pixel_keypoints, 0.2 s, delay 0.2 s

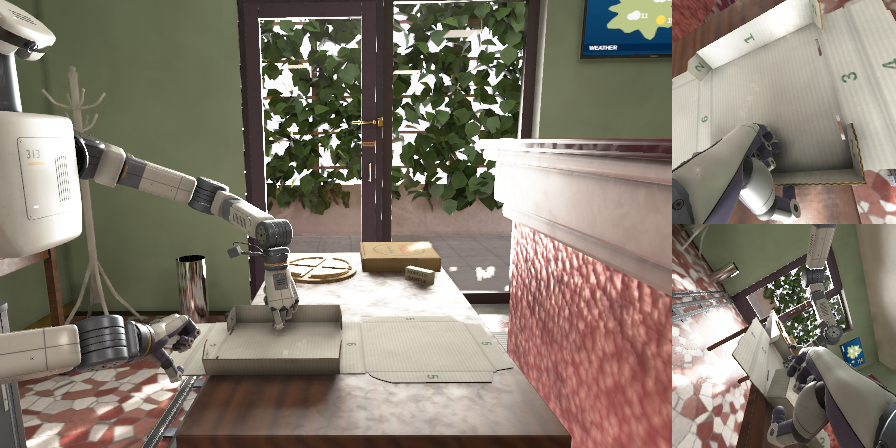R -286 261 880, 44 71 55, -5 -59 80, 29, tips 16 16 107, 16 77 108, 6 44 74, -9 40 66, -21 39 60. L -163 243 1162, -18 79 59, -37 -61 70, 29, tips 16 -16 107, 16 -77 108, 6 -44 74, -10 -40 66, -21 -39 60. Base. Camera 1282, -1 -98 -18

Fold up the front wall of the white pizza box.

R261694522315750512317718519t500500499i500500500m500500500l500500500 L441600498432634503438661500t500501499i499483501m500500500r500500499l500500500
